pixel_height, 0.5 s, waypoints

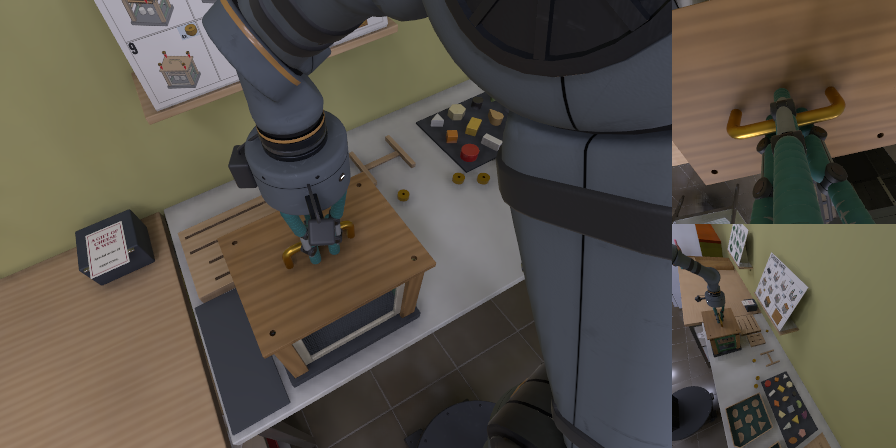R -58 432 257, 1 100 -2, 54 1 84, 19. Base. Camera 670, -7 82 56, 100 9 0

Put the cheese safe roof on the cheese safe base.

R321247234500500500483 B499500500
